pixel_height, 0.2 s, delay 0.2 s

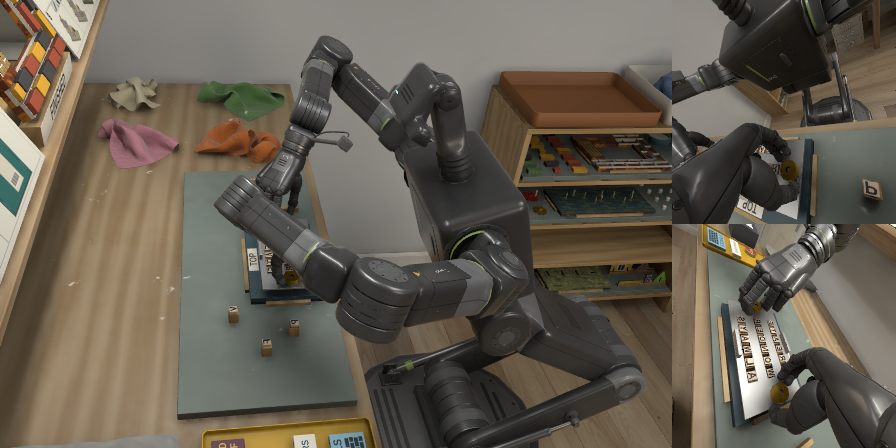R -46 825 1159, 1 100 1, -56 1 -83, 37, tips 15 21 124, 24 73 125, 7 72 125, -10 41 64, -22 39 58. L -16 825 974, 0 100 -1, -73 0 -68, 37, tips 15 -20 124, 24 -73 125, 6 -73 125, -10 -41 64, -22 -40 58. Base. Camera 894, 5 58 81, 100 -8 0

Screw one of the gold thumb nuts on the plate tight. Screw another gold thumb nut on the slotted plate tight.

R281215070500413500501t500499500i500500500m500500500r500499502l501500502 L291273071500394500501t500500500i500500500m500500500r500500502l501500502 B500500500
